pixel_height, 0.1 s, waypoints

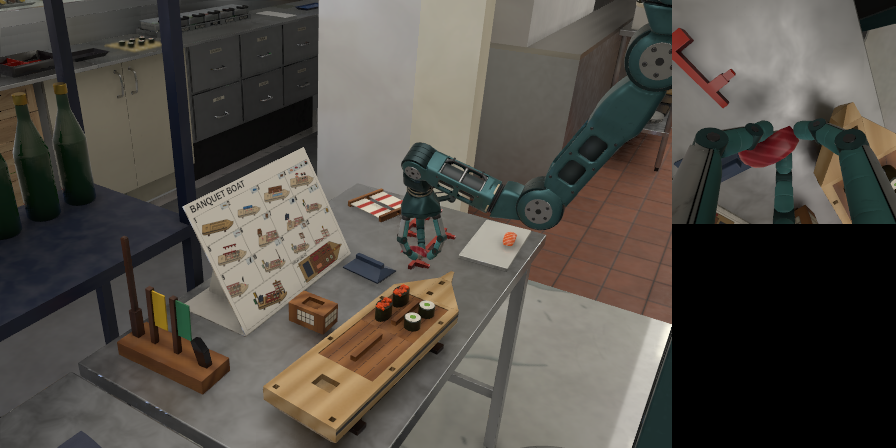R 219 741 1286, 10 98 -19, -8 -18 -98, 26, tips 0 -22 152, 18 10 152, -19 11 152. Base. Camera 831, 1 46 89, 100 -2 0

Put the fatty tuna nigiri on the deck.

R395265110496440508486t500503499i496497498m505497498 B500500501
